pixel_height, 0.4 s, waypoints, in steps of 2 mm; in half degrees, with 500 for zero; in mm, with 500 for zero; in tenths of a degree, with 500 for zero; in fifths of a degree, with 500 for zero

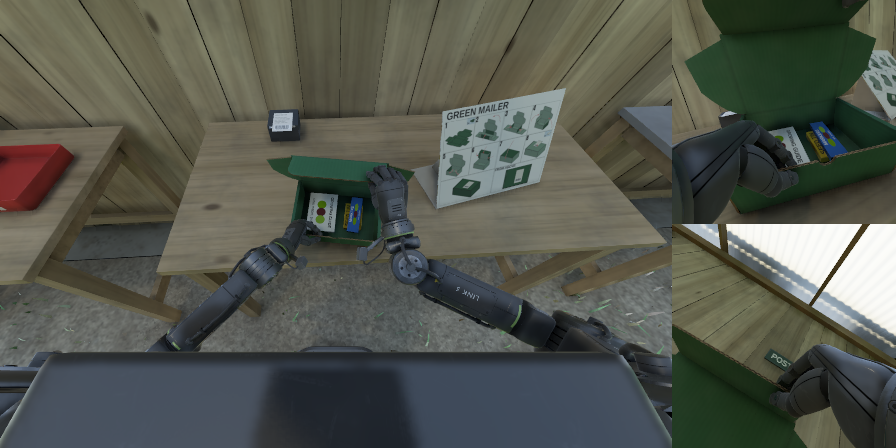R 77 380 360, -27 24 93, -1 -97 25, 0, tips 15 32 104, 17 44 106, 3 44 104, -11 42 102, -23 48 92. L -52 582 329, 58 77 27, 3 31 -95, 0, tips 13 -30 104, 20 -40 104, 5 -42 103, -8 -36 48, -18 -36 44. Base. Head 0 58. Camera 1475, 0 85 53, 100 0 0

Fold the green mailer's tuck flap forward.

R366161547479493500500t495515494i499494498m500496498r502492495l500499500 L316234444500498498500t500482493i499502499m499504498r499500500l500502500 B500500500 E499500
